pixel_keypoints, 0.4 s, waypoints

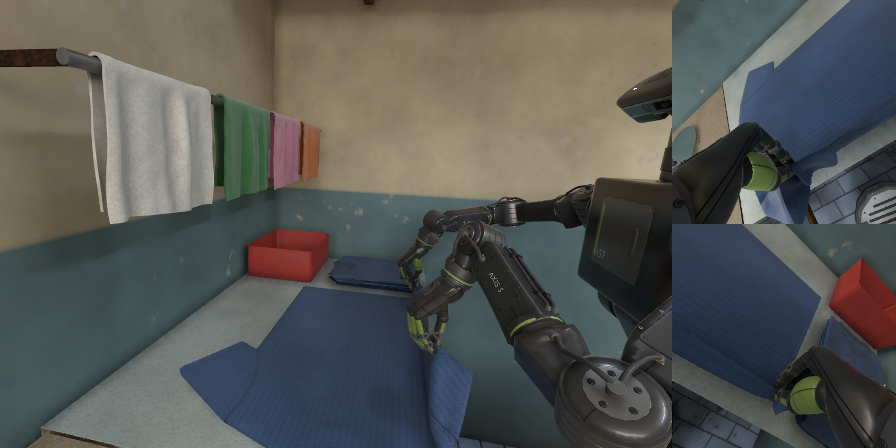R 259 202 1114, 21 96 16, -96 16 24, 0, tips 15 42 125, 22 53 126, 3 51 125, -13 47 121, -27 49 109. L 190 232 660, 17 97 16, 97 -13 -23, 0, tips 13 -41 125, 21 -52 126, 2 -52 125, -13 -47 122, -28 -49 110. Base. Camera 487, 4 -98 -21

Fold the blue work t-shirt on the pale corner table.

R561538505573587503567589503t505537480i497479490m502490495r500500500l499500500 L557585517575668515564669515t506462479i498522489m503510495r500500500l501499500 B500500500
